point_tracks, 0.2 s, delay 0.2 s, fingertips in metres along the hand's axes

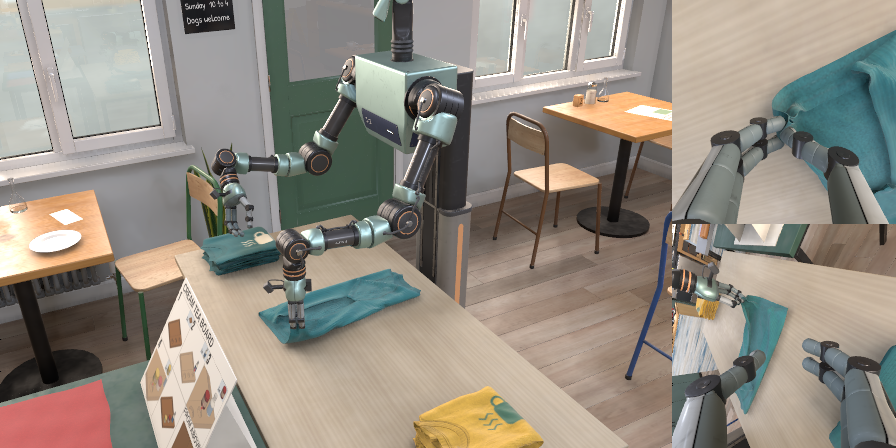R -287 12 1935, 32 90 -30, -66 44 61, 40, tips 0 -29 146, 12 28 147, -12 28 147. L -102 266 1675, 3 90 43, -1 -43 90, 0, tips 0 4 142, 12 -7 145, -12 -6 145. Base. Camera 1035, -4 -90 -43
0: (232.2, 192.9, 1.971)
1: (248.1, 222.7, 1.917)
2: (237.0, 231.1, 1.953)
3 thumb: (0.000, -0.029, 0.146)
4 index: (0.012, 0.028, 0.147)
5 middle: (-0.012, 0.028, 0.147)
10: (294.4, 283.6, 1.623)
11: (297.4, 319.7, 1.684)
12: (297.0, 324.0, 1.666)
13 thumb: (0.000, 0.004, 0.142)
14 index: (0.012, -0.007, 0.145)
15 middle: (-0.012, -0.006, 0.145)
base: (0.000, 0.000, 0.000)

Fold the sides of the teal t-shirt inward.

0: (232.2, 192.8, 1.972)
1: (248.1, 222.7, 1.917)
2: (237.0, 231.1, 1.953)
10: (297.7, 291.3, 1.610)
11: (300.8, 327.4, 1.671)
12: (300.3, 331.8, 1.653)
13 thumb: (0.000, -0.010, 0.134)
14 index: (0.012, 0.007, 0.138)
15 middle: (-0.012, 0.007, 0.138)
